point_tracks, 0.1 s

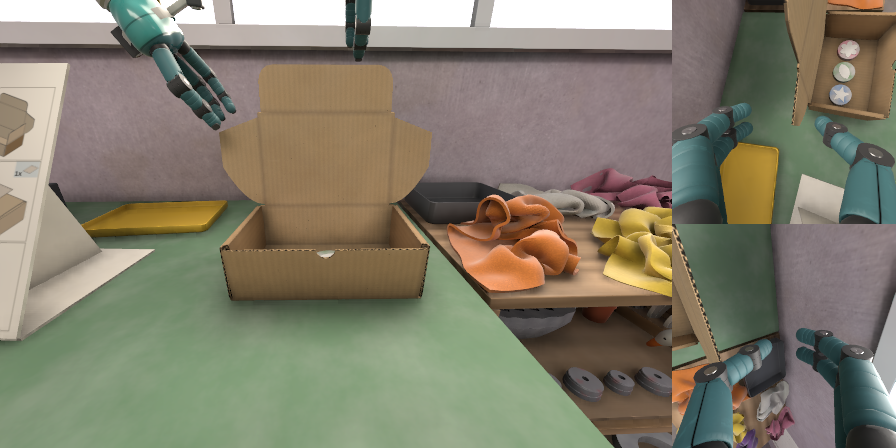R 36 -293 405, -1 52 86, -2 -86 52, 26, tips 0 -22 145, 12 21 147, -12 21 147. L -182 -171 383, 47 68 56, 18 55 -82, 68, tips 0 43 146, 12 -43 146, -12 -43 147. Base. Head 0 22. Camera 1051, 0 -93 -37
0: (365.2, -71.6, 0.302)
1: (358.0, 48.5, 0.393)
2: (356.3, 34.8, 0.417)
3: (0.000, -0.022, 0.145)
4: (0.012, 0.021, 0.147)
5: (-0.012, 0.021, 0.147)
10: (145.8, 22.8, 0.316)
11: (209.3, 117.3, 0.347)
12: (221.2, 106.7, 0.420)
13: (0.000, 0.043, 0.146)
14: (0.012, -0.043, 0.146)
15: (-0.012, -0.043, 0.147)
base: (0.000, 0.000, 0.000)
head: (-0.001, 0.380)

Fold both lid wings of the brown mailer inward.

0: (364.9, -58.4, 0.301)
1: (357.7, 58.5, 0.394)
2: (356.0, 43.4, 0.416)
10: (145.9, 22.8, 0.316)
11: (210.6, 116.1, 0.354)
12: (220.3, 107.4, 0.413)
13: (0.000, 0.033, 0.146)
14: (0.012, -0.033, 0.146)
15: (-0.012, -0.033, 0.147)
head: (0.002, 0.381)
